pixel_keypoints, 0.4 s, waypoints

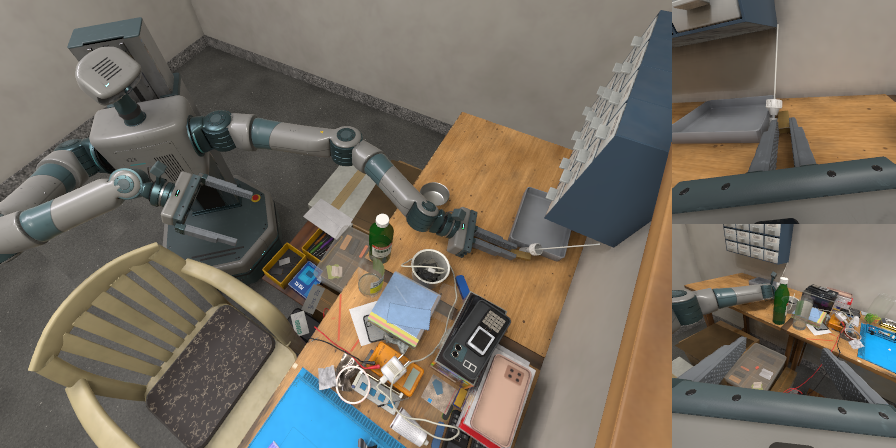R -242 -17 849, 92 30 23, -15 85 -50, 128. L 475 74 918, 93 37 1, -33 82 -46, 19. Camera 884, -7 -51 -86

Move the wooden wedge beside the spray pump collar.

R355466500 L632516499672546502673536493
